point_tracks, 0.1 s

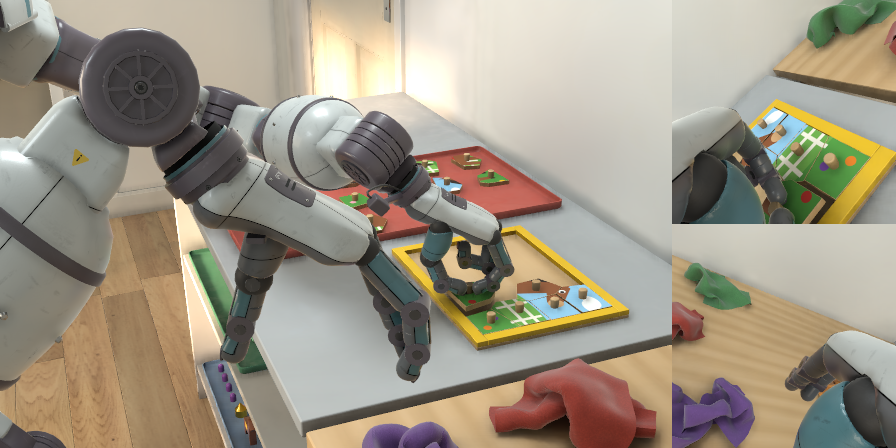R -13 99 740, 4 91 41, 99 1 -13, 119, tips 21 -14 152, 30 130 154, 6 130 155. L 192 98 1309, 11 90 42, -99 9 8, 0, tips 25 -45 133, 27 -72 135, 9 -56 78. Base. Camera 654, -4 -91 -41
0: (311.3, 209.3, 0.692)
1: (235.5, 342.9, 0.749)
2: (405.1, 347.4, 0.732)
3: (0.021, -0.014, 0.152)
4: (0.030, 0.130, 0.154)
5: (0.006, 0.130, 0.155)
10: (463.9, 215.9, 1.259)
11: (461.5, 292.1, 1.310)
12: (475.6, 290.9, 1.308)
13: (0.025, -0.045, 0.133)
14: (0.027, -0.072, 0.135)
15: (0.009, -0.056, 0.078)
base: (0.000, 0.000, 0.000)

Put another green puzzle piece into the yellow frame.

0: (311.3, 209.1, 0.692)
1: (235.5, 342.7, 0.749)
2: (405.0, 347.2, 0.732)
10: (463.9, 219.3, 1.261)
11: (461.5, 295.1, 1.312)
12: (475.5, 294.1, 1.310)
13: (0.026, -0.049, 0.132)
14: (0.028, -0.068, 0.133)
